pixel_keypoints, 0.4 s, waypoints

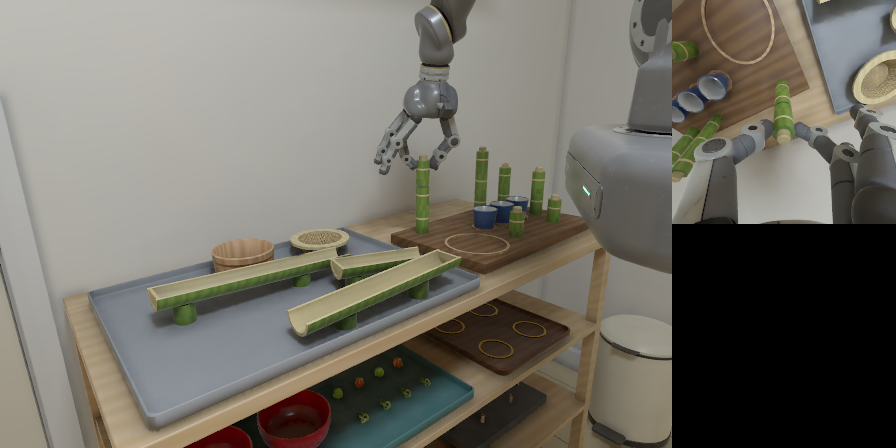R 195 -142 1006, -2 87 49, -99 3 -11, 24, tips 0 -25 175, 30 95 176, 0 22 177, -30 95 176. Base. Camera 355, -4 -96 -29

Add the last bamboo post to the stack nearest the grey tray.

R592328502592407501579407502t500510497i500500500m500490497r500500500 B500500500
